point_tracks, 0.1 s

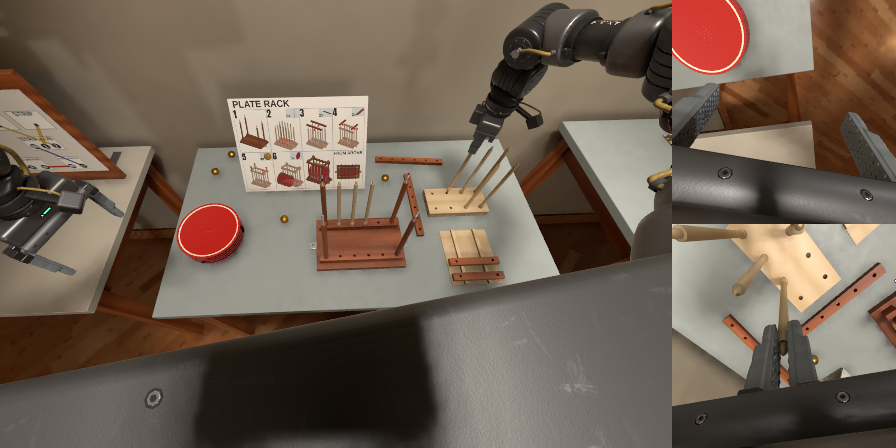R 380 -211 744, 0 48 88, -46 78 -43, 9. L -439 26 485, 0 48 88, -33 83 -45, 110. Base. Head -11 61. Camera 1571, 0 -48 -88
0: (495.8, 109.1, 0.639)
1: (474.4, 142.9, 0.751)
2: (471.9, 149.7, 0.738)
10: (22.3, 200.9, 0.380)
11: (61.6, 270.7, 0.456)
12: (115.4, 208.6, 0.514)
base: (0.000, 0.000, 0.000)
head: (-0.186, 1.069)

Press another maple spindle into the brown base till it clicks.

0: (498.8, 97.1, 0.605)
1: (475.6, 135.4, 0.714)
2: (473.7, 140.3, 0.706)
10: (21.6, 201.3, 0.379)
11: (61.1, 271.1, 0.455)
12: (115.0, 208.9, 0.514)
